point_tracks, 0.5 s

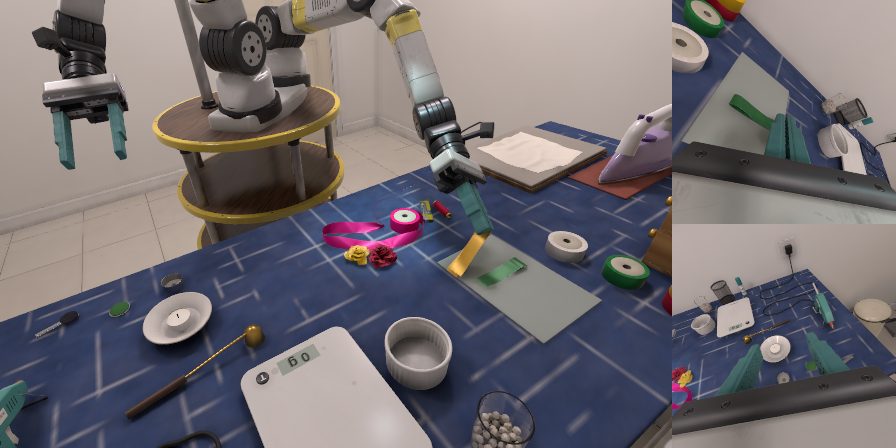R -387 -111 573, 33 89 -33, -94 25 -25, 65. L 261 5 636, 21 87 -45, -76 -15 -64, 2. Camera 469, -7 -82 -57
0: (85.9, 95.8, 0.613)
1: (121.7, 148.2, 0.584)
2: (63.4, 159.0, 0.563)
10: (457.4, 171.4, 0.690)
11: (479.0, 224.7, 0.629)
12: (485.1, 226.5, 0.643)

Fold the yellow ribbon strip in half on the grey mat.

0: (85.9, 95.9, 0.613)
1: (121.7, 148.2, 0.584)
2: (63.3, 159.0, 0.563)
10: (465.5, 180.0, 0.716)
11: (488.8, 233.3, 0.661)
12: (496.2, 233.2, 0.675)
